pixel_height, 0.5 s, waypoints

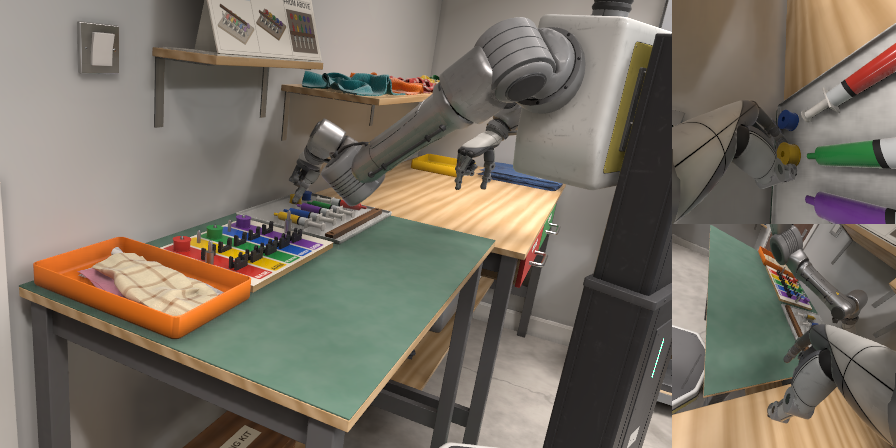R 402 305 1483, 0 100 0, -92 0 -40, 47, tips 12 8 134, 16 94 136, 7 47 81, -11 43 71. L -68 412 1564, -37 93 -2, 6 0 -100, 17, tips 15 -27 134, 17 -74 135, 7 -47 71, -11 -45 63. Base. Camera 434, 3 29 96, 99 -11 0

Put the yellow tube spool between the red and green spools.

R471184129t500500500i500499500m500500500r500500500 L293186055500500500485t501486497i501514497m500499497r499498497 B500500500
